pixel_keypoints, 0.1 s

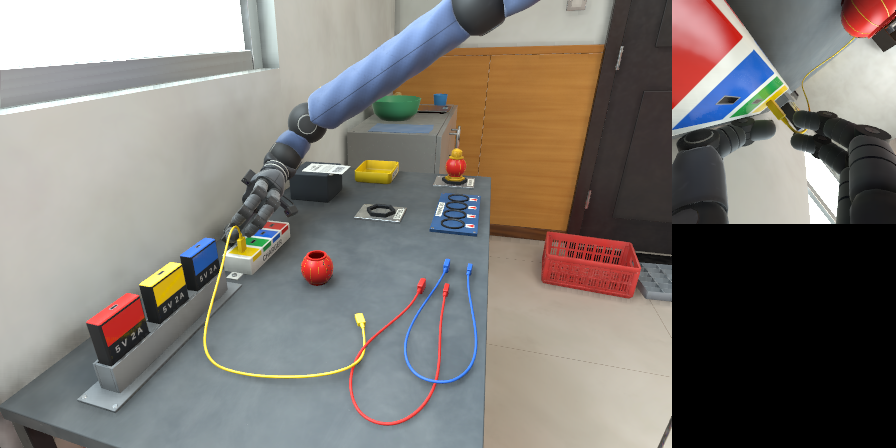R -183 18 778, -25 65 -72, 62 -47 -63, 18, tips 0 -21 159, 15 20 160, -15 19 160. Base. Camera 397, -3 -91 -40

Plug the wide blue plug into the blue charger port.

R427440510400502508408490514t500503499i500498499m500497499 B500500500
